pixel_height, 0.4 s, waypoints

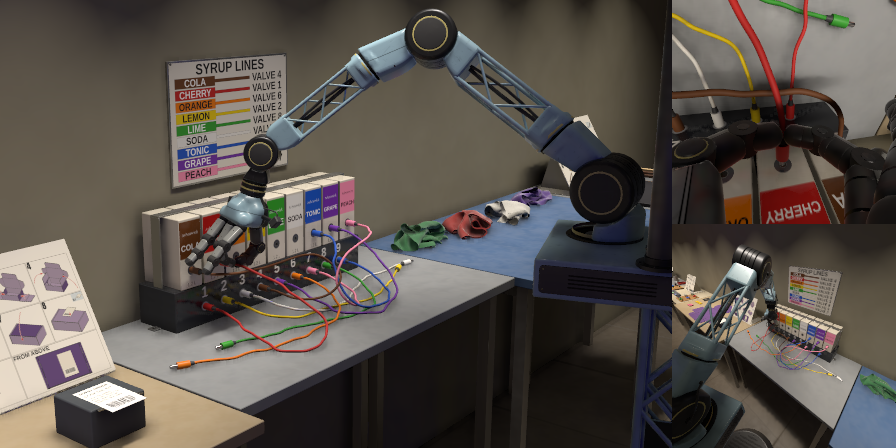R -242 630 2137, -26 96 -5, -64 -21 -74, 0, tips 0 -14 158, 30 109 169, 0 10 160, -30 110 169. Base. Camera 781, 0 24 97, 100 0 0

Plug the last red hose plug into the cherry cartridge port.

R232264151500500500499t500503498i500500500m500494497r500505496 B500500500
